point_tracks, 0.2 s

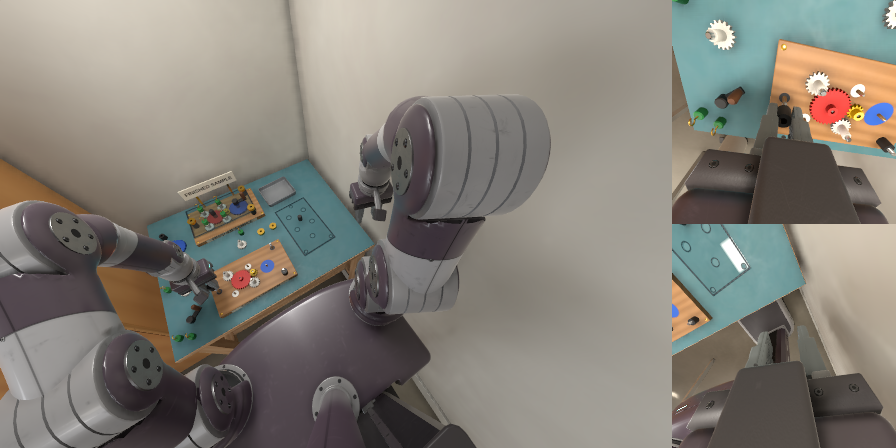R 85 -24 627, 1 52 85, 97 -22 13, 36. L -385 192 687, 0 52 85, 85 -45 28, 18. Base. Camera 766, 0 -52 -85
0: (371.1, 185.9, 0.524)
1: (356.0, 216.5, 0.623)
2: (374.8, 212.1, 0.630)
10: (187.5, 272.6, 0.584)
11: (215.7, 282.3, 0.692)
12: (203.1, 289.0, 0.681)
base: (0.000, 0.000, 0.000)

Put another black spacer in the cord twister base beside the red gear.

10: (188.3, 273.1, 0.586)
11: (213.3, 284.3, 0.692)
12: (206.8, 287.7, 0.686)
